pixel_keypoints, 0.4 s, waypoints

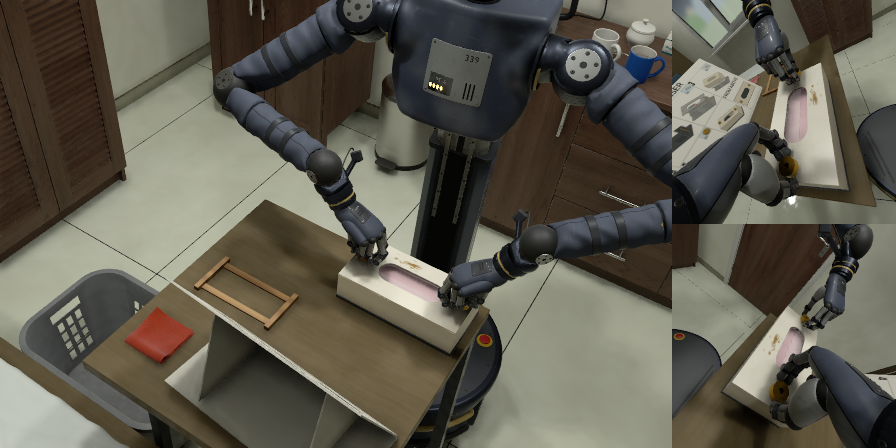R 61 62 1536, -6 72 69, 85 40 -35, 31, tips 15 23 124, 24 69 125, 7 70 125, -10 40 64, -21 39 58. L 258 158 1450, -5 72 69, 100 9 -3, 33, tips 15 -23 124, 23 -71 125, 6 -71 125, -10 -40 66, -21 -39 59. Base. Camera 1974, 5 -73 -69

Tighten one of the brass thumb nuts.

R532480500517542492537541507t500500500i500500500m500500500r500500501l500500501 L636553501635605509615622492t500500500i500500500m500500500r500500500l501500499 B500500500
